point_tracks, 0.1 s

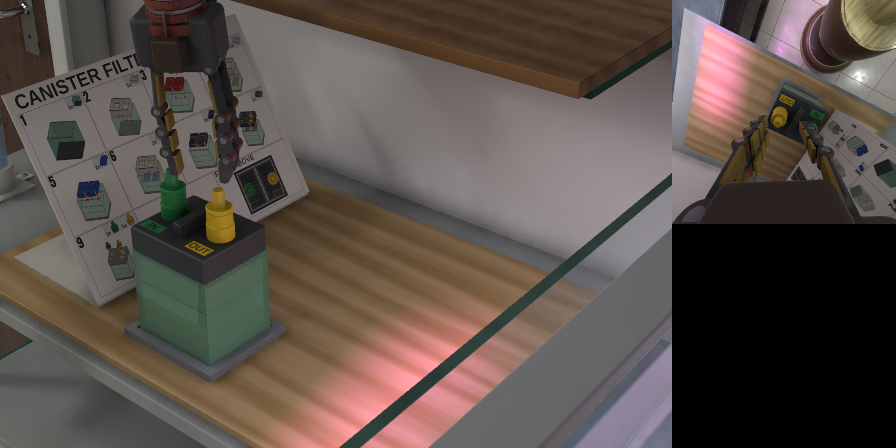R -154 -76 1233, 8 84 54, -98 -5 21, 51. Base. Camera 1681, 0 -87 -50
0: (183.7, 59.8, 1.168)
1: (229.4, 157.4, 1.226)
2: (170.6, 155.3, 1.240)
base: (0.000, 0.000, 0.000)

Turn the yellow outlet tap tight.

0: (122.4, 61.7, 1.143)
1: (203.2, 143.8, 1.208)
2: (119.9, 158.7, 1.227)
